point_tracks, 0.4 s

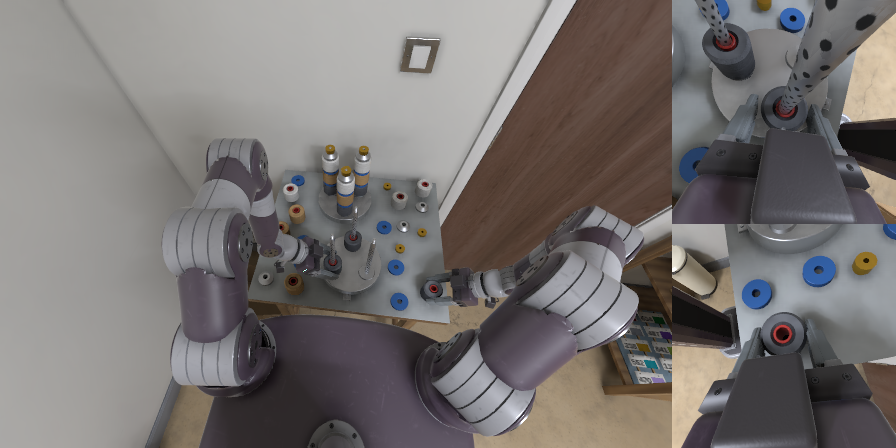R 289 201 825, -70 27 66, 19 -82 54, 59. L -12 125 843, 70 35 62, 6 84 -54, 71. Base. Camera 838, 0 -54 -84
0: (472.0, 285.0, 0.746)
1: (430.9, 302.5, 0.804)
2: (431.0, 277.6, 0.846)
10: (300.6, 252.4, 0.769)
11: (331.7, 277.3, 0.819)
12: (330.3, 250.3, 0.868)
base: (0.000, 0.000, 0.000)

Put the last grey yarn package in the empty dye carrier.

0: (476.4, 275.7, 0.701)
1: (432.6, 293.9, 0.760)
2: (432.6, 270.0, 0.800)
10: (289.7, 251.5, 0.767)
11: (321.5, 276.5, 0.817)
12: (320.7, 249.4, 0.866)
